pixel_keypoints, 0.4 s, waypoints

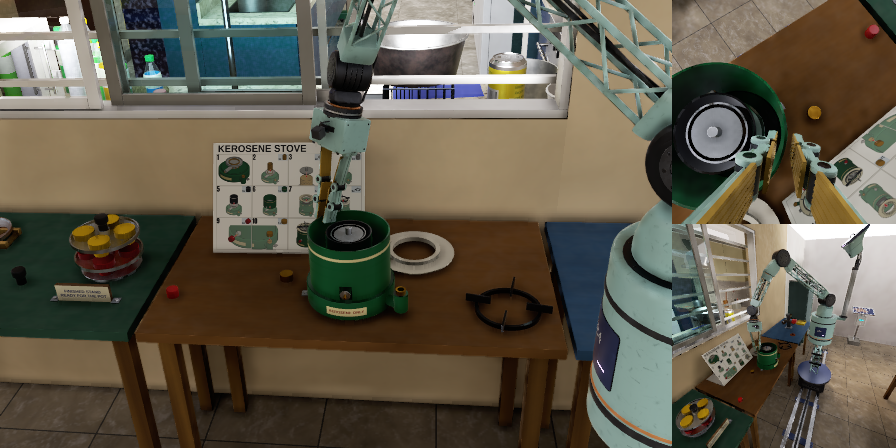R -24 -32 1754, -16 92 36, -63 -37 68, 20. Base. Camera 1041, -5 -87 -50

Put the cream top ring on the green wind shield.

R521353495522432494510411515 B500500500
